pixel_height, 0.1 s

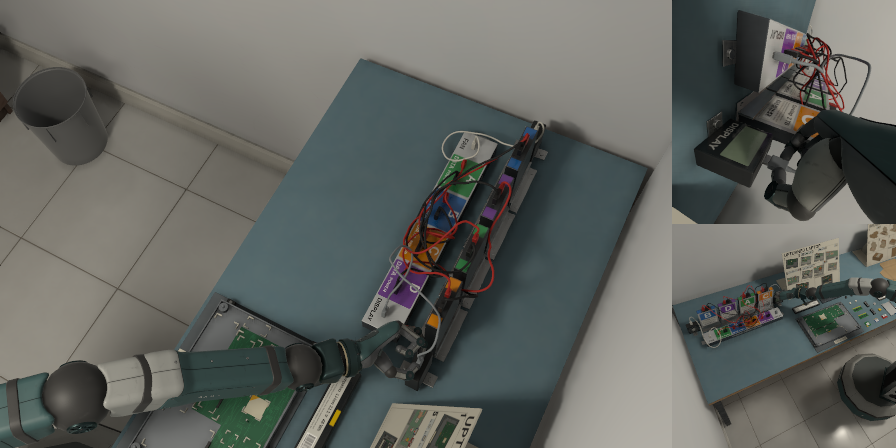R 59 1343 390, 82 45 -35, 42 -6 91, 4, tips 19 32 107, 19 59 109, 6 44 64. Base. Camera 1431, -7 89 45, 100 7 0

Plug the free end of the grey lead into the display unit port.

R423361087500500500496t501505498i500495497m500500500 B500500500
